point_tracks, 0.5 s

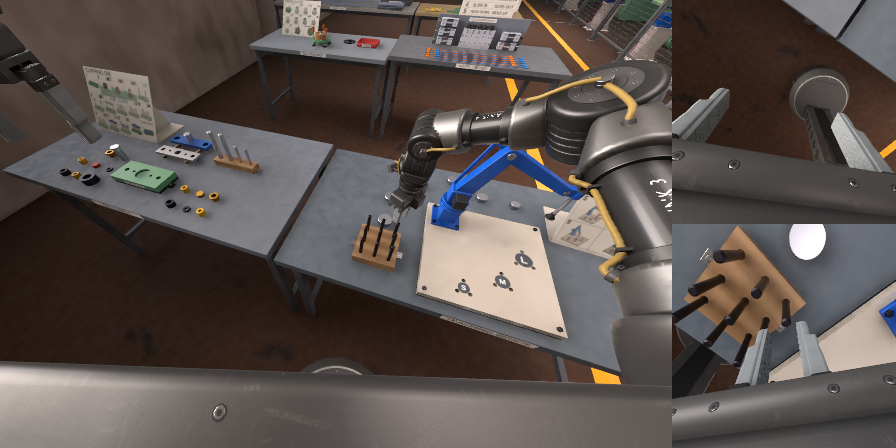R 203 -25 708, 0 61 79, 75 -52 41, 28. L -423 -135 330, 0 61 79, 100 2 -2, 110. Base. Head 2 52. Camera 671, 0 -61 -79
0: (409.4, 187.0, 0.613)
1: (394.4, 218.9, 0.699)
2: (404.0, 211.3, 0.718)
10: (-68.8, 24.4, 0.235)
11: (90.9, 132.0, 0.329)
12: (4.8, 130.5, 0.331)
base: (0.000, 0.000, 0.000)
head: (0.031, 0.916)

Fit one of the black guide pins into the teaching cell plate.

0: (409.6, 188.1, 0.618)
1: (394.5, 219.3, 0.704)
2: (404.3, 212.0, 0.723)
10: (-69.1, 24.4, 0.235)
11: (90.8, 132.1, 0.329)
12: (4.7, 130.6, 0.331)
